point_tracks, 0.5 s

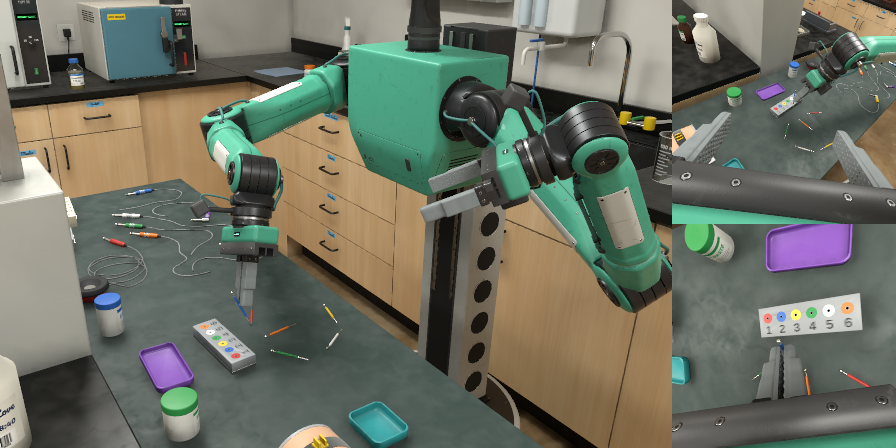R -153 125 1062, -7 99 -9, -63 3 78, 3. L 134 -37 860, -88 33 35, 22 -37 90, 110. Camera 615, 0 -92 -39
0: (249.2, 226.7, 1.073)
1: (246.9, 298.7, 1.054)
2: (239.9, 297.8, 1.071)
10: (521.4, 163.9, 0.818)
11: (437.8, 181.1, 0.919)
12: (430.2, 212.9, 0.801)

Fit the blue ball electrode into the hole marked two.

0: (247.4, 236.5, 1.057)
1: (236.3, 308.9, 1.031)
2: (226.8, 307.1, 1.041)
10: (521.6, 164.1, 0.818)
11: (437.9, 181.4, 0.918)
12: (430.4, 213.1, 0.801)
